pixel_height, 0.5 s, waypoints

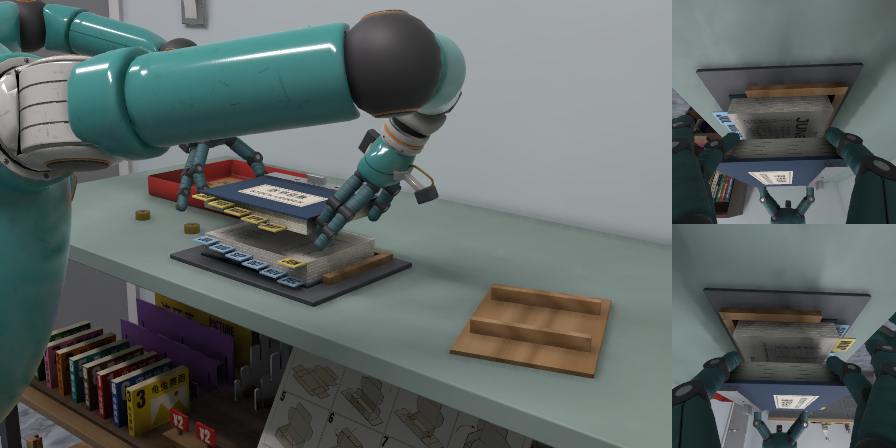R 27 319 1116, -40 85 35, -60 5 -80, 113, tips 0 -57 145, 12 90 137, -12 56 146. L -154 318 1274, 40 85 -34, 71 -5 70, 115, tips 0 55 146, 12 -96 134, -12 -58 146. Base. Camera 406, 0 28 96, 100 -1 0

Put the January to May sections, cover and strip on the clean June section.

R345229075501498501499t500501500i500500500m500499500 L239200077499500498501t500502500i500500500m500502501 B500500500
